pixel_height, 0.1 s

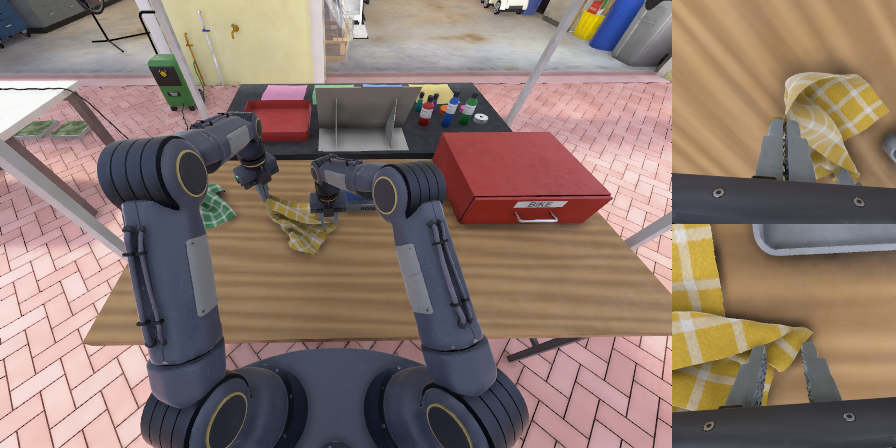R -23 655 526, 1 100 -1, 100 -1 6, 30. L -219 540 539, 0 100 0, 70 0 71, 2. Base. Head 0 52. Camera 693, 0 78 62, 100 0 0

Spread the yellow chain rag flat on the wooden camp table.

R327223026501500501500 L263194152500500500498 B500500500
